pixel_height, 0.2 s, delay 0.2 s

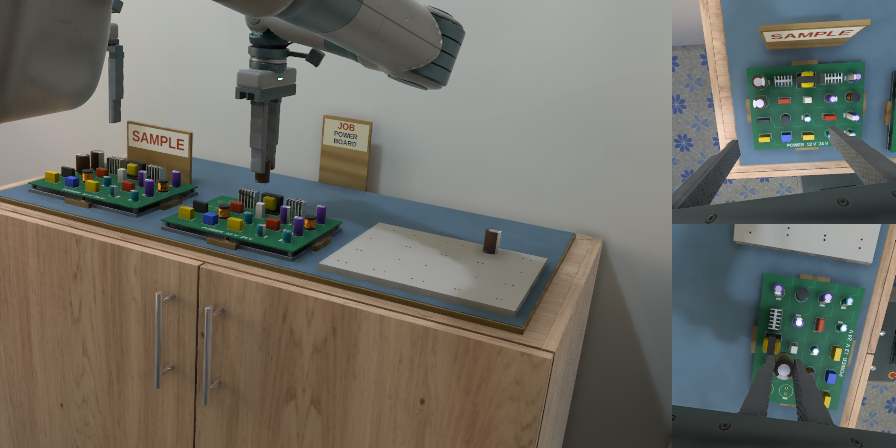R -103 323 1304, 0 100 -1, -42 -1 -91, 25. L -455 278 1425, 0 100 0, 94 0 -34, 128. Base. Camera 446, 2 31 95, 100 -8 0

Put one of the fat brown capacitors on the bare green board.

R213172094501500500496 L082110168 B500500500
